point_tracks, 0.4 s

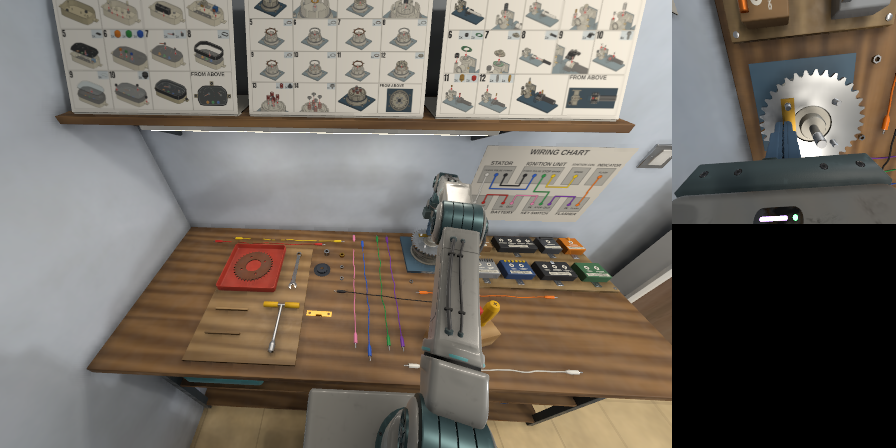R 377 31 971, 0 75 66, -5 66 -75, 1. Base. Head 2 41. Camera 761, 0 -75 -66
0: (436.6, 206.9, 0.892)
1: (427.9, 228.9, 0.978)
2: (429.1, 232.4, 0.963)
base: (0.000, 0.000, 0.000)
head: (0.040, 0.719)

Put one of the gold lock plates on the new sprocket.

0: (436.4, 207.1, 0.893)
1: (427.4, 228.0, 0.984)
2: (429.4, 233.7, 0.959)
base: (0.000, 0.000, -0.001)
